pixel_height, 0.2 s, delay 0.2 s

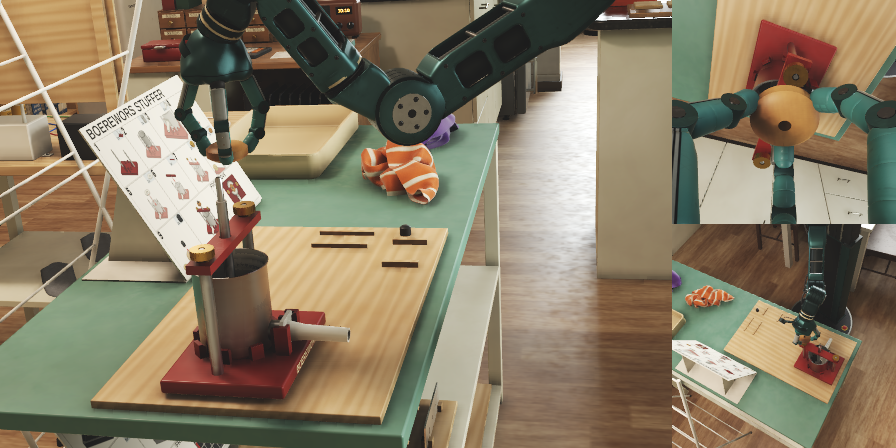R -173 341 1277, 0 100 0, 91 0 -42, 47, tips 0 -30 151, 28 16 152, -28 16 151. Base. Camera 629, -3 34 94, 100 8 0

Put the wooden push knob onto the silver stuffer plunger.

R215149305500492500485t500529485i460479474m540479474 B500500500
